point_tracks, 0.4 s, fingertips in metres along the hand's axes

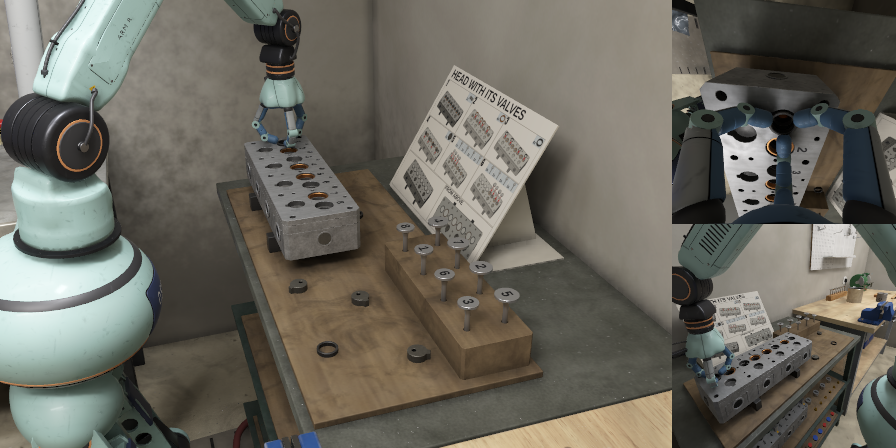R -111 -175 1575, 3 89 45, 99 4 -15, 26, tips 0 -22 132, 18 10 133, -17 10 133. Base. Camera 681, -4 -89 -45
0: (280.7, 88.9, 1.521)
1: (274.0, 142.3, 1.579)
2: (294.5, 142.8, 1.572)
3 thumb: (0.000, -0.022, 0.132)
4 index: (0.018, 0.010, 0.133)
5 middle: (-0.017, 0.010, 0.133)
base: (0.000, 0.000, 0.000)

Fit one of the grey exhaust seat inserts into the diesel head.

0: (280.6, 88.6, 1.521)
1: (273.5, 142.0, 1.578)
2: (295.0, 142.6, 1.572)
3 thumb: (0.000, -0.025, 0.132)
4 index: (0.020, 0.011, 0.133)
5 middle: (-0.019, 0.011, 0.133)
